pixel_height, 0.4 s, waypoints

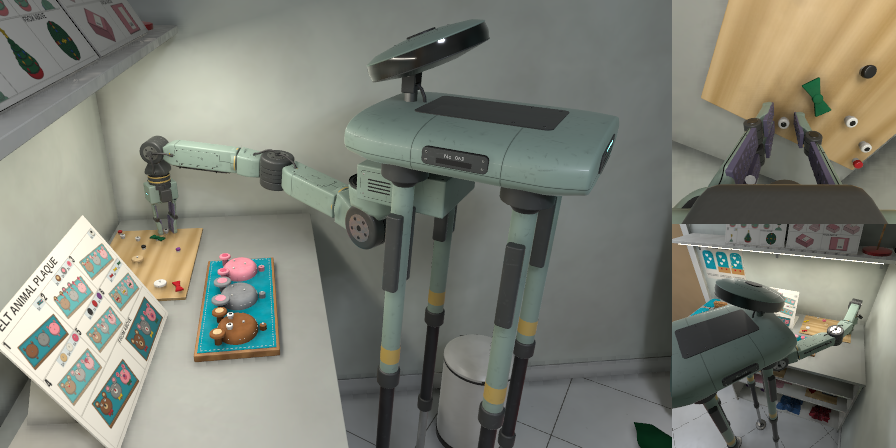R -513 722 1499, 0 100 0, -81 0 -59, 25. Base. Camera 752, 0 43 90, 100 -1 0

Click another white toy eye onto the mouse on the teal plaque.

R165226031500500500481 B500500500
